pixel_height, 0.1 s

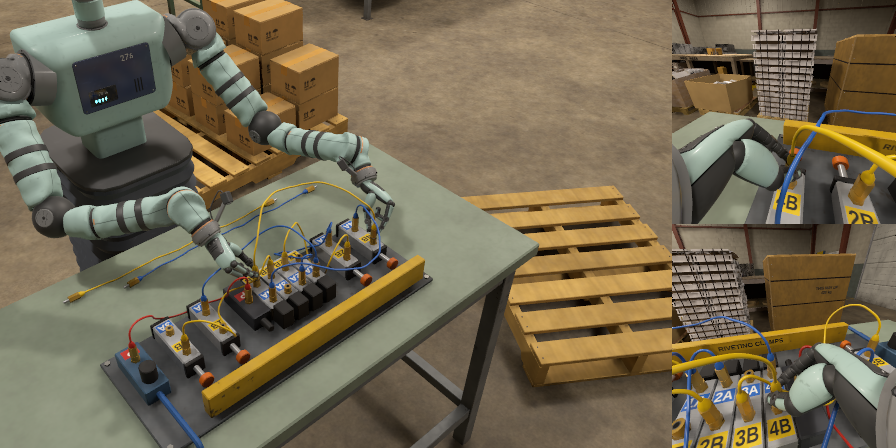R -159 942 997, 69 70 15, 16 6 -99, 3, tips 13 27 104, 14 47 105, 6 38 53. L 109 943 1152, -20 71 -67, -96 -2 27, 2, tips 14 -28 104, 14 -49 105, 5 -38 53. Base. Camera 1036, 1 63 78, 100 -2 0

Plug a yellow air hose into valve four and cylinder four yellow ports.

R253271093500500501497t501514495i502489495m500499503 L374228091500500500498t500499500i500501500 B500500500
